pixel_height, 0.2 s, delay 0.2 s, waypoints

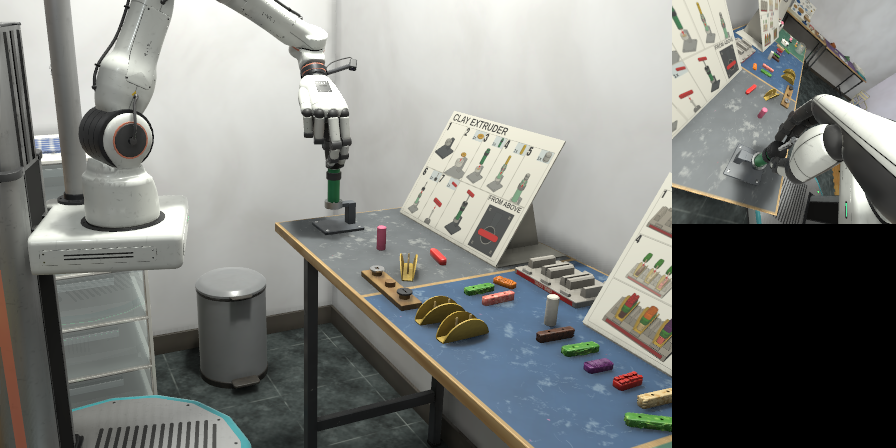R -4 368 1618, 1 100 0, 30 -1 -95, 29, tips 23 40 177, 34 92 178, 9 89 178, -14 61 79, -31 59 73. Base. Camera 549, 0 32 95, 100 -1 0

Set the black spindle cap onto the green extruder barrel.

R332155182500552501485t502518496i498491498m500492497r500500500l501499501 B500500499
